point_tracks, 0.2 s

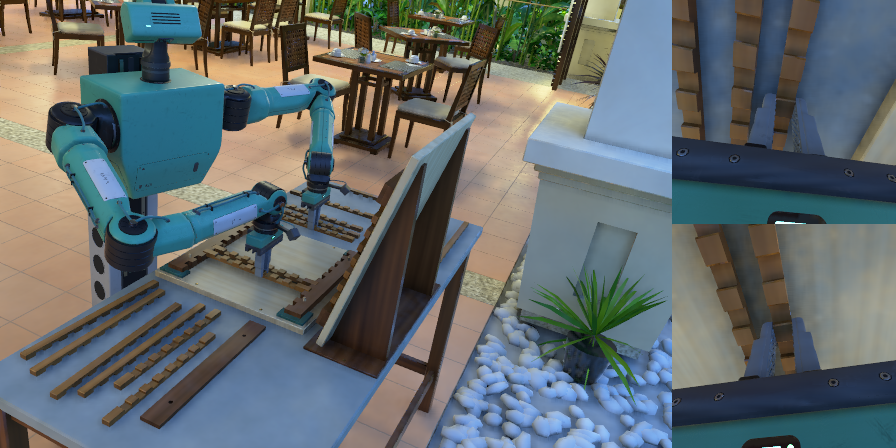R -195 121 1612, -13 89 43, -43 34 -84, 17. L -74 1 1966, -12 90 43, -43 34 -84, 17. Base. Camera 863, 13 -90 -43
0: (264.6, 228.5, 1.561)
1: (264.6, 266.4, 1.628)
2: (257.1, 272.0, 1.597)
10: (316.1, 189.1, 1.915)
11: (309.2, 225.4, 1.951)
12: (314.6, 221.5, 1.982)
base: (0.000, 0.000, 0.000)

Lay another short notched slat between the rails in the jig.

0: (264.4, 228.9, 1.562)
1: (263.6, 267.4, 1.625)
2: (257.9, 271.7, 1.602)
10: (316.0, 189.3, 1.916)
11: (309.8, 225.3, 1.955)
12: (314.0, 222.2, 1.979)
